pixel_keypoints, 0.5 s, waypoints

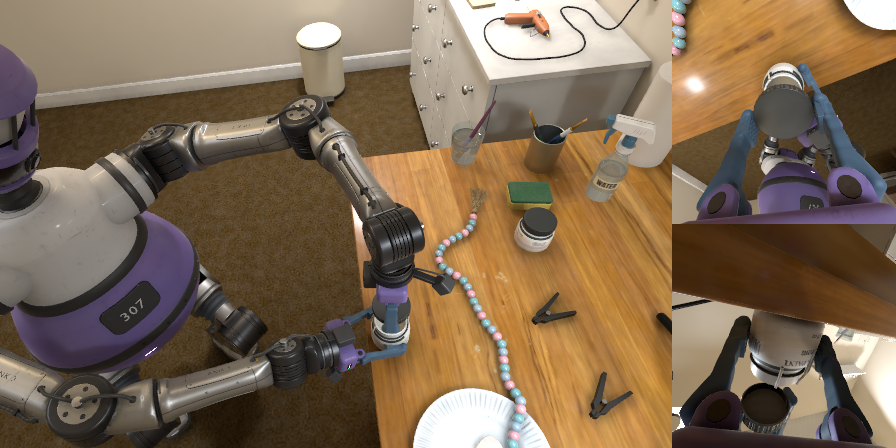R 103 207 848, 91 -20 36, -39 -71 58, 78. L 98 143 765, 9 60 79, -7 80 -60, 67. Camera 1599, -9 -61 -79

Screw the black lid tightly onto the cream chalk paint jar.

R495683499559681507543632492 L554577529571643541536611512
